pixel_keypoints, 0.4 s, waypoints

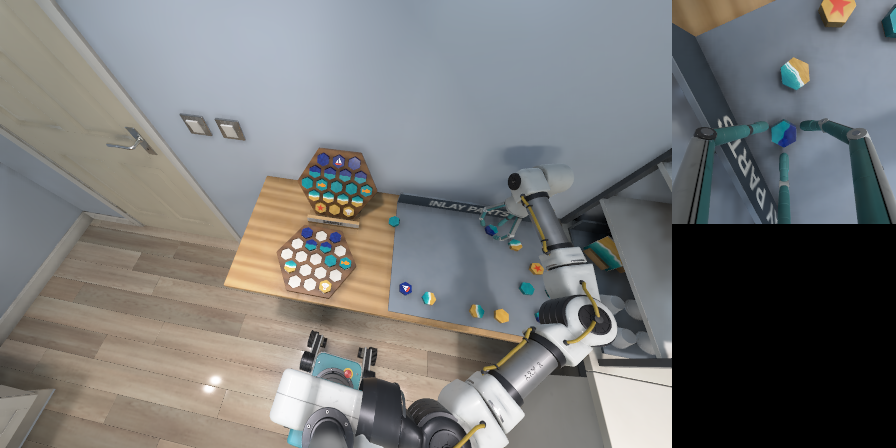R 588 15 949, 1 48 88, -88 42 -22, 55, tips 0 -34 199, 30 17 199, -29 17 200. Base. Camera 880, -1 -47 -88

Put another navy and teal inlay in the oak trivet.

R673482509659501506649511509t500507500i493497500m508495500 B500500500
